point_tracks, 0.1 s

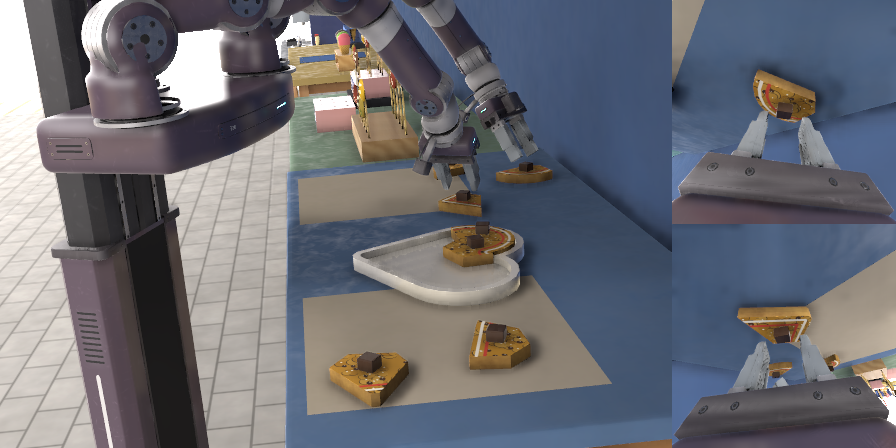R 233 -81 1624, 32 63 71, -89 -7 46, 44. L 385 -150 1796, 44 89 -13, 73 -27 63, 44. Base. Camera 498, -9 -95 -31
0: (444.9, 134.9, 1.539)
1: (476.3, 180.6, 1.609)
2: (443.7, 179.1, 1.638)
10: (494.6, 99.7, 1.811)
11: (530.7, 147.1, 1.816)
12: (512.2, 153.9, 1.776)
base: (0.000, 0.000, 0.000)

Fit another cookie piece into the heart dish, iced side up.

0: (446.0, 139.3, 1.545)
1: (477.2, 184.6, 1.616)
2: (444.7, 183.0, 1.645)
10: (494.7, 99.7, 1.811)
11: (530.7, 147.1, 1.816)
12: (512.2, 153.9, 1.776)
